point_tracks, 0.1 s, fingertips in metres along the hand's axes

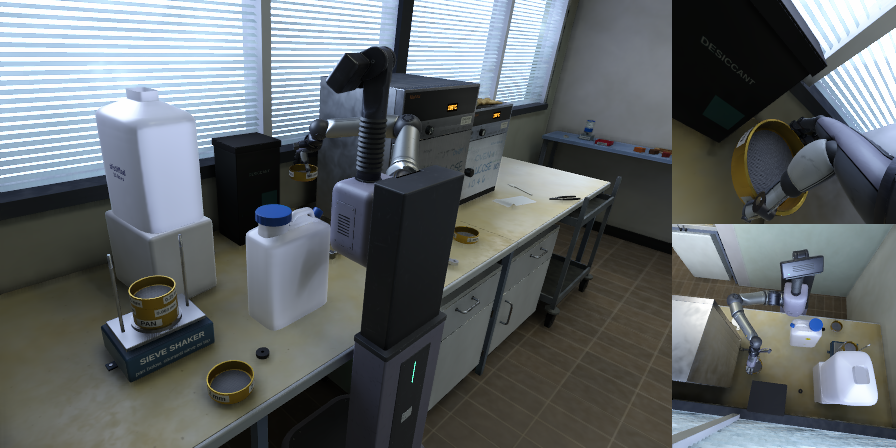R -125 -200 1586, -7 90 44, -47 -42 78, 81, tips 13 -19 99, 18 95 101, 3 95 102, -10 92 102. Base. Camera 769, 5 -91 -41
0: (302.5, 137.3, 1.533)
1: (307.0, 173.6, 1.547)
2: (295.9, 164.9, 1.625)
3 thumb: (0.013, -0.019, 0.099)
4 index: (0.018, 0.095, 0.101)
5 middle: (0.003, 0.095, 0.102)
6 ring: (-0.010, 0.092, 0.102)
base: (0.000, 0.000, 0.000)

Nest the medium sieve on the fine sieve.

0: (303.0, 124.2, 1.475)
1: (307.4, 162.0, 1.489)
2: (296.3, 153.5, 1.568)
3 thumb: (0.011, -0.005, 0.103)
4 index: (0.018, 0.083, 0.104)
5 middle: (0.004, 0.088, 0.104)
6 ring: (-0.010, 0.087, 0.103)
